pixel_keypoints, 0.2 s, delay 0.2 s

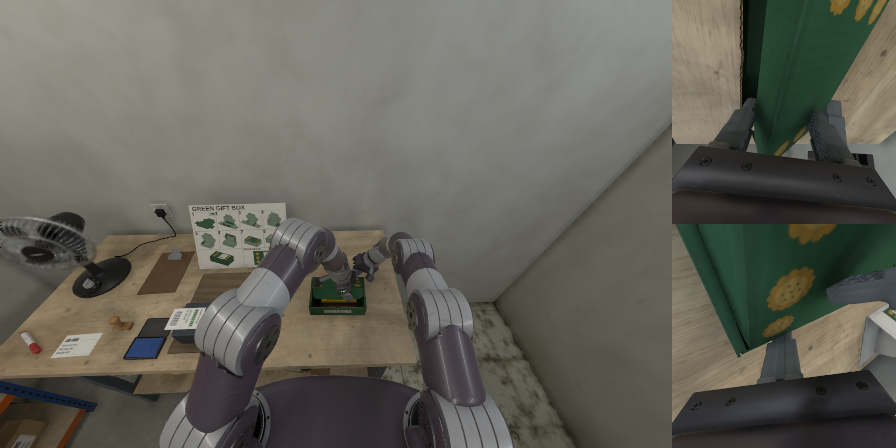R 68 218 961, -53 59 61, -85 -37 -38, 0. L 46 245 852, 21 58 79, -4 -80 60, 66. Base. Camera 881, 0 -72 -69

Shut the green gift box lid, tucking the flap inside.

R532554499517575499513573499 L505581502510583500512612510 B500500500
